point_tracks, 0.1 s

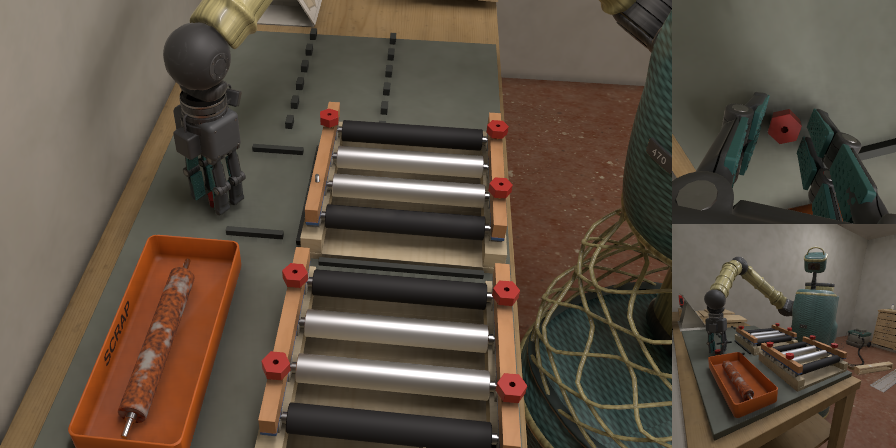R -181 -52 1165, 0 73 69, 76 45 -48, 41. Base. Camera 814, 0 -73 -69
0: (206.2, 124.5, 1.083)
1: (201.9, 180.5, 1.180)
2: (229.3, 197.6, 1.151)
base: (0.000, 0.000, 0.000)

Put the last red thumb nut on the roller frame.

0: (207.2, 128.8, 1.088)
1: (202.8, 184.3, 1.185)
2: (230.1, 201.4, 1.156)
